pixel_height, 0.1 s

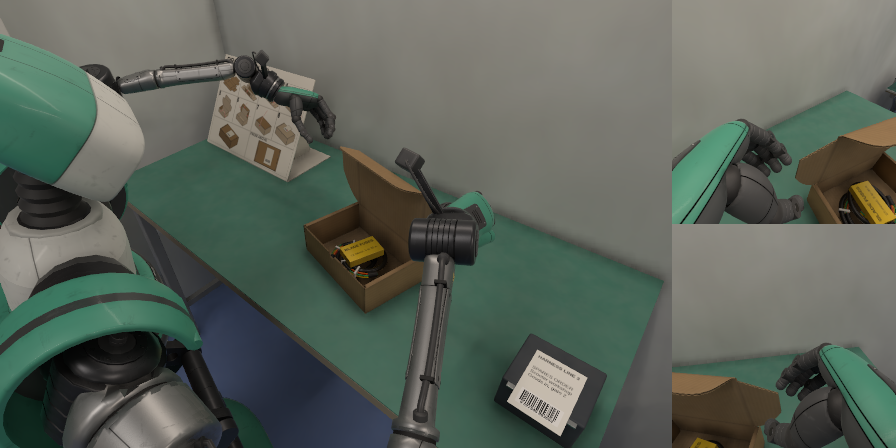R 152 421 517, -20 73 66, 89 -13 43, 34, tips 15 22 124, 21 71 126, 4 71 125, -12 72 121, -28 73 109. L -60 438 870, 32 75 -58, -90 5 -43, 35, tips 15 -22 125, 21 -72 126, 4 -71 126, -12 -72 122, -28 -74 109. Base. Camera 668, -3 63 77, 100 5 0

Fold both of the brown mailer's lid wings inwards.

R449219238502505508499t500500501m500501500r500500500l500500500 L326134229492483499499t500500500i500500500m500500500r500500500l500500500 B500500500
